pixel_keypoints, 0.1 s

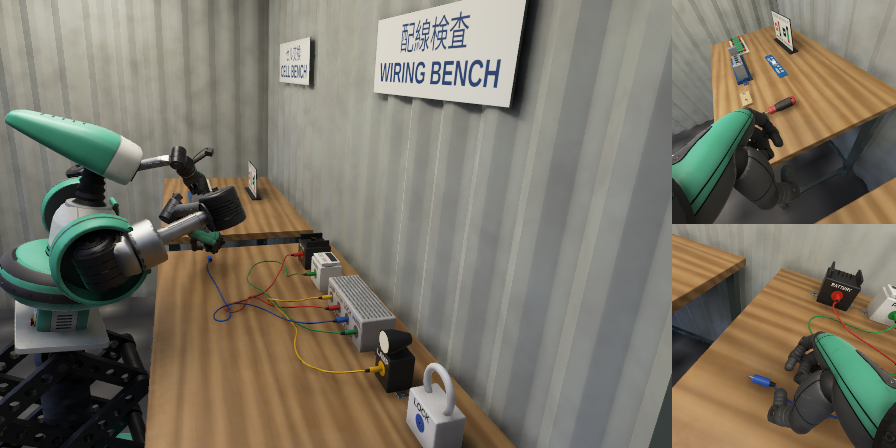R -434 90 1561, -17 74 65, 95 -6 32, 14, tips 18 26 106, 18 68 108, 6 43 74, -10 41 66, -22 39 59. L -472 -95 1730, 37 85 37, 23 30 -92, 15, tips 17 -26 107, 17 -68 108, 6 -44 74, -10 -40 66, -21 -39 59. Base. Camera 625, 5 -95 -30

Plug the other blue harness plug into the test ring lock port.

R371502509363542507377540510t500500500i500500500m500500500r500500500l500500500 L359418500374464497374459503t500500500i500500500m500500500r500501500l500500500 B500500500
